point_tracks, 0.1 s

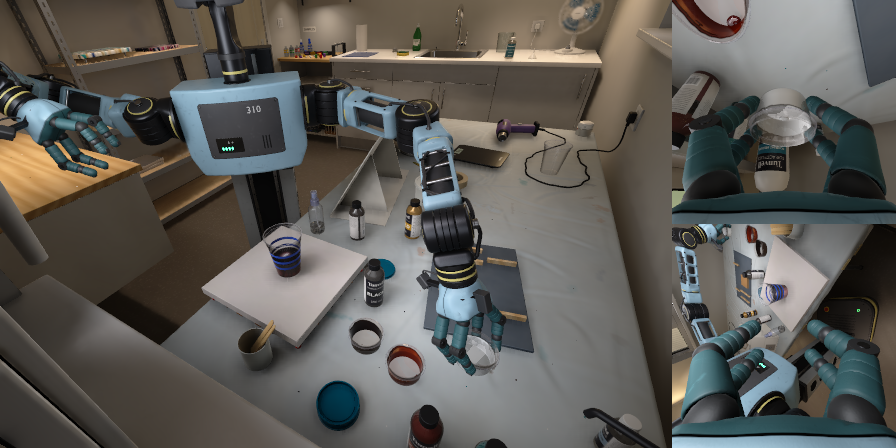R -469 -136 640, 74 56 37, -67 60 44, 48, tips 18 -32 131, 19 32 131, -19 32 131, -19 -32 131. L 231 212 538, 28 93 23, 83 -36 43, 45, tips 19 30 131, 19 -32 131, -19 -33 131, -19 32 131. Base. Camera 602, -6 -82 -57
0: (34.8, 114.0, 0.596)
1: (106.1, 143.1, 0.625)
2: (94.4, 166.6, 0.655)
3: (0.018, -0.032, 0.131)
4: (0.019, 0.032, 0.131)
5: (-0.019, 0.032, 0.131)
6: (-0.019, -0.032, 0.131)
10: (458.7, 286.2, 0.510)
11: (484.6, 339.4, 0.552)
12: (459.5, 360.0, 0.524)
13: (0.019, 0.030, 0.131)
14: (0.019, -0.032, 0.131)
15: (-0.019, -0.033, 0.131)
16: (-0.019, 0.032, 0.131)
base: (0.000, 0.000, 0.000)

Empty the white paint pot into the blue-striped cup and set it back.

0: (34.9, 114.0, 0.596)
1: (106.3, 143.0, 0.625)
2: (94.5, 166.6, 0.655)
6: (-0.019, -0.033, 0.131)
10: (469.4, 312.0, 0.539)
11: (490.8, 364.9, 0.575)
12: (471.2, 379.5, 0.555)
13: (0.019, 0.023, 0.130)
14: (0.019, -0.021, 0.129)
15: (-0.019, -0.023, 0.130)
16: (-0.019, 0.022, 0.130)
